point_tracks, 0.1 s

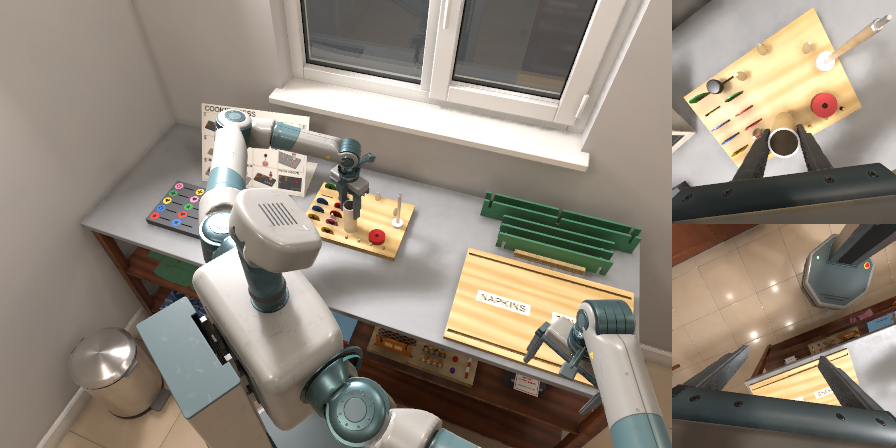R 460 328 1002, 4 64 77, -60 -60 53, 128. L 48 -44 1622, 4 64 77, 71 53 -47, 47. Base. Camera 1330, -4 -64 -77
0: (575.7, 355.7, 0.910)
1: (587.1, 408.9, 0.963)
2: (526.9, 354.2, 1.041)
10: (348.6, 185.1, 1.529)
11: (356.5, 215.1, 1.606)
12: (342.2, 204.9, 1.638)
base: (0.000, 0.000, 0.000)

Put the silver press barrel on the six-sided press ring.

0: (575.7, 355.7, 0.910)
1: (587.2, 409.0, 0.963)
2: (526.9, 354.2, 1.041)
10: (348.0, 181.7, 1.518)
11: (355.0, 211.2, 1.597)
12: (342.6, 202.7, 1.624)
